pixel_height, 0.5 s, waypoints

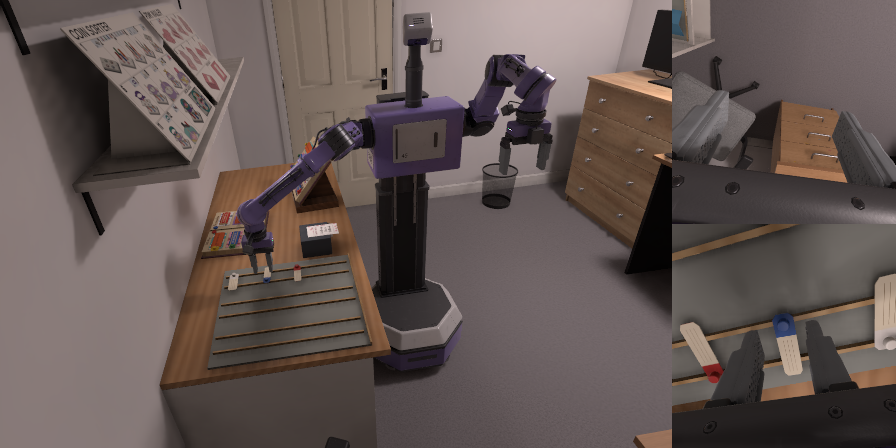R -304 809 1124, 0 100 0, -100 0 -6, 39. L 461 473 1042, 0 100 0, 99 0 13, 94. Base. Camera 884, -4 51 86, 100 8 0

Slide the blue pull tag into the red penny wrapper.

R265277033500499500486 L521166410 B500500500
